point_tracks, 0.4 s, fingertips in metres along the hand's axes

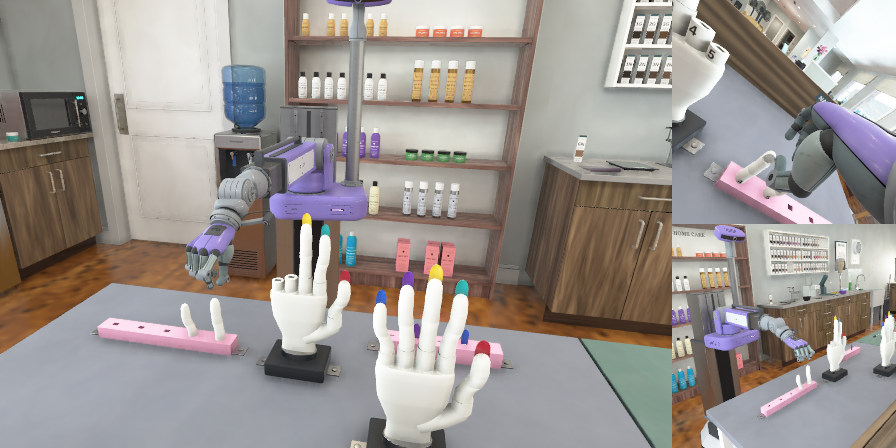R -244 130 797, -8 100 1, -16 -1 -99, 11, tips 18 27 104, 18 69 105, 6 36 87, -8 32 78, -18 32 71. Base. Camera 1317, 3 -95 -32
0: (217.5, 228.4, 0.796)
1: (216.3, 287.1, 0.812)
2: (209.2, 289.5, 0.782)
3 thumb: (0.018, 0.027, 0.104)
4 index: (0.018, 0.069, 0.105)
5 middle: (0.006, 0.036, 0.087)
6 ring: (-0.008, 0.032, 0.078)
7 little: (-0.018, 0.032, 0.071)
base: (0.000, 0.000, 0.000)

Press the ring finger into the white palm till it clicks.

0: (216.5, 231.7, 0.791)
1: (216.2, 290.0, 0.812)
2: (209.1, 293.1, 0.782)
6 ring: (-0.009, 0.031, 0.078)
7 little: (-0.018, 0.032, 0.070)
